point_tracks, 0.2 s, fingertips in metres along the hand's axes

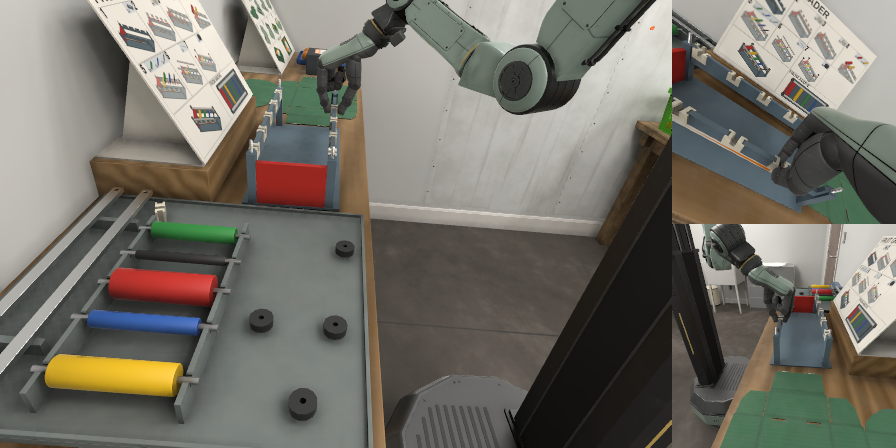R -5 -271 950, -12 82 55, -99 -16 2, 3, tips 20 39 149, 22 69 150, 8 54 76, -14 51 68. Base. Camera 1268, 8 -83 -55
0: (339.3, 50.0, 0.884)
1: (337.8, 105.9, 0.950)
2: (327.9, 104.3, 0.951)
3 thumb: (0.020, 0.039, 0.149)
4 index: (0.022, 0.069, 0.150)
5 middle: (0.008, 0.054, 0.076)
6 ring: (-0.014, 0.051, 0.068)
base: (0.000, 0.000, 0.000)

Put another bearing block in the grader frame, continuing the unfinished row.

0: (339.2, 50.2, 0.884)
1: (337.9, 106.0, 0.950)
2: (327.5, 104.5, 0.951)
3 thumb: (0.020, 0.038, 0.149)
4 index: (0.021, 0.070, 0.150)
6 ring: (-0.014, 0.051, 0.067)
